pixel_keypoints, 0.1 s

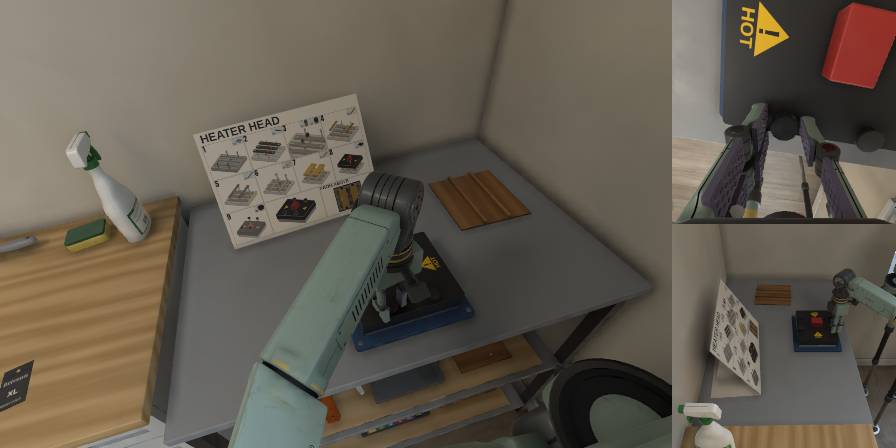R 102 144 592, 12 71 69, 90 -37 23, 30. Base. Camera 1459, -11 -71 -69

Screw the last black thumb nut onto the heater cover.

R554554500547631487560600513 B500500500
